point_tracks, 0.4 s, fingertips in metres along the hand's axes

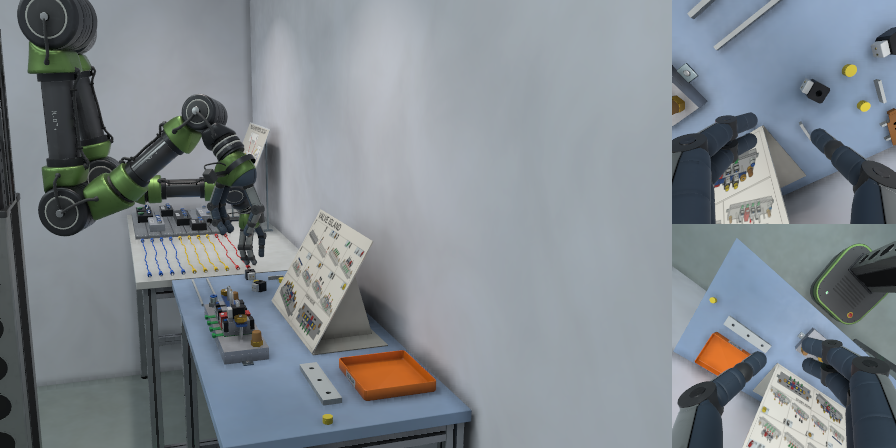R -200 7 1459, 0 98 21, -88 -10 46, 35, tips 0 -26 146, 12 26 146, -12 26 147. L -234 94 2110, 11 96 24, 34 -27 90, 53, tips 0 36 145, 12 -35 146, -12 -34 146. Base. Camera 1453, 0 -98 -21
0: (234.3, 167.3, 1.434)
1: (247.3, 227.8, 1.446)
2: (225.1, 225.0, 1.472)
3 thumb: (0.000, -0.026, 0.146)
4 index: (0.012, 0.026, 0.146)
5 middle: (-0.012, 0.026, 0.147)
10: (249.2, 215.3, 2.080)
11: (260.2, 251.2, 2.143)
12: (249.1, 258.9, 2.077)
13 thumb: (0.000, 0.036, 0.145)
14 index: (0.012, -0.035, 0.146)
15 middle: (-0.012, -0.034, 0.146)
base: (0.000, 0.000, 0.000)

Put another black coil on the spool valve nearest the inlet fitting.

0: (234.4, 167.3, 1.435)
1: (247.5, 227.7, 1.447)
2: (225.1, 225.0, 1.473)
4 index: (0.012, 0.026, 0.147)
10: (256.7, 229.3, 2.157)
11: (266.3, 265.6, 2.209)
12: (248.9, 270.6, 2.154)
14 index: (0.012, -0.034, 0.147)
